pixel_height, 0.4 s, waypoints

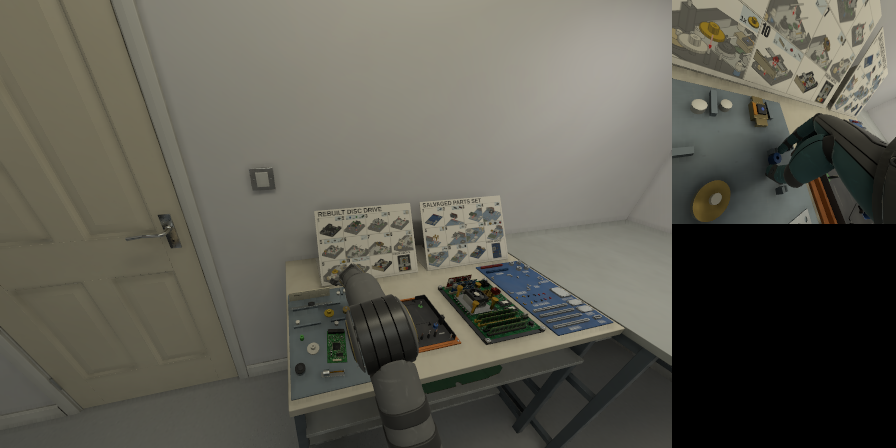R 103 611 584, 0 100 0, 61 0 79, 11, tips 12 23 104, 12 56 105, 6 36 62. Base. Camera 629, 0 46 89, 100 0 0

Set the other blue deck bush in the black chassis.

R364301018500500500490t500507500i501492500m500500500 B500500500
